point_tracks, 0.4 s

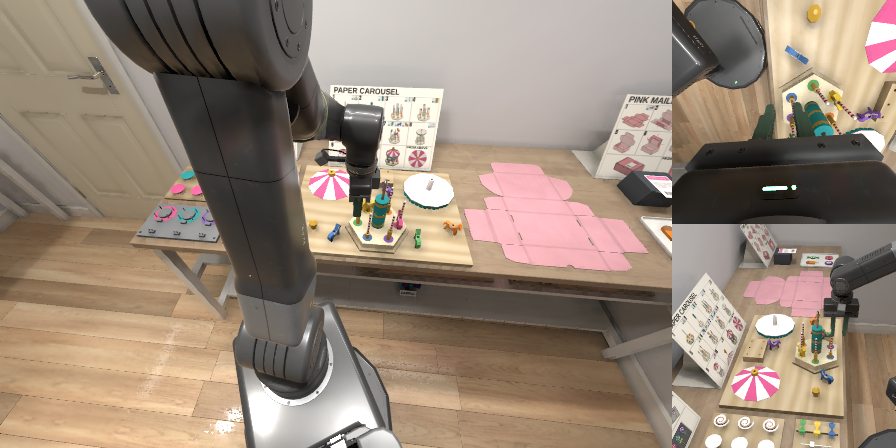R 55 -43 670, 0 64 77, 4 -77 64, 27. Camera 685, 0 -64 -77
0: (359.5, 169.0, 0.578)
1: (356.2, 212.9, 0.655)
2: (356.1, 199.7, 0.685)

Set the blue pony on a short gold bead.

0: (339.3, 173.9, 0.630)
1: (343.2, 213.0, 0.710)
2: (334.0, 202.7, 0.735)
